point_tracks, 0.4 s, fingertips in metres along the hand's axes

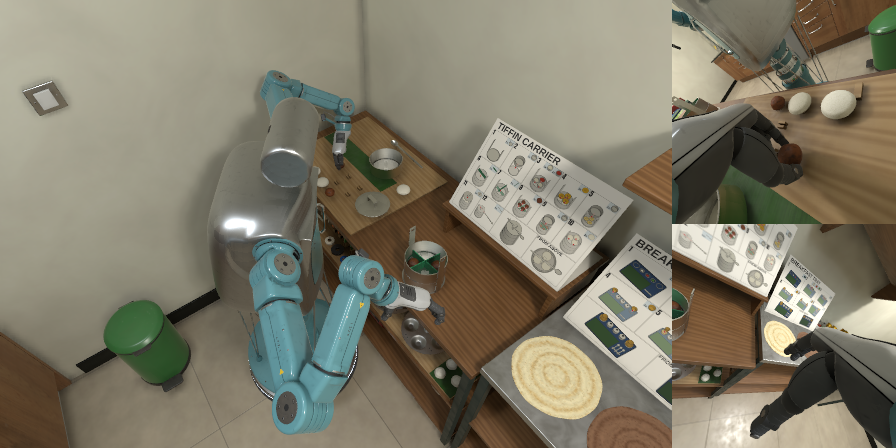R 170 210 987, 9 65 75, 100 -3 -9, 96, tips 15 -12 123, 21 106 124, 4 106 125. L 15 -243 1738, 8 63 77, 13 -78 62, 17, tips 15 -24 125, 15 -70 126, 7 -44 70. Base. Camera 1947, -9 -65 -75
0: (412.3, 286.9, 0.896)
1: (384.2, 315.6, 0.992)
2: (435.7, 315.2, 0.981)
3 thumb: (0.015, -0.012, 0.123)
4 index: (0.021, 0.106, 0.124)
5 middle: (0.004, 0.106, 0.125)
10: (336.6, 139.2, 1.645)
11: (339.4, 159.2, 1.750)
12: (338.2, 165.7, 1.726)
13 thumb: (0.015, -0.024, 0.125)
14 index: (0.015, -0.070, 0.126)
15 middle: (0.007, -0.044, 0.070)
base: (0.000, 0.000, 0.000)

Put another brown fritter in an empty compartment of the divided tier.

0: (412.4, 287.0, 0.896)
1: (384.3, 315.7, 0.992)
2: (435.8, 315.3, 0.981)
10: (343.8, 134.5, 1.561)
11: (346.5, 157.3, 1.661)
12: (344.9, 161.2, 1.648)
13 thumb: (0.016, -0.031, 0.123)
14 index: (0.016, -0.064, 0.125)
15 middle: (0.007, -0.045, 0.067)
